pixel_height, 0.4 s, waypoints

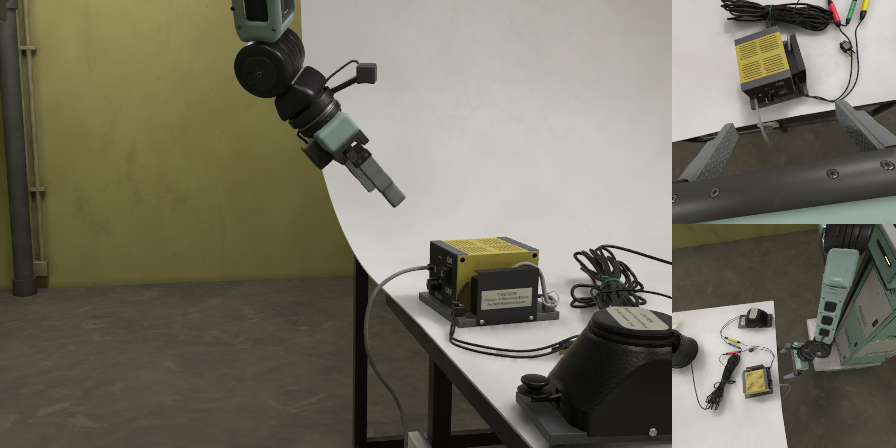R 61 137 1027, 65 75 17, 22 3 -98, 110. Camera 326, 0 18 98, 100 0 0

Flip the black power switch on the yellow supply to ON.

R384181196498495495500
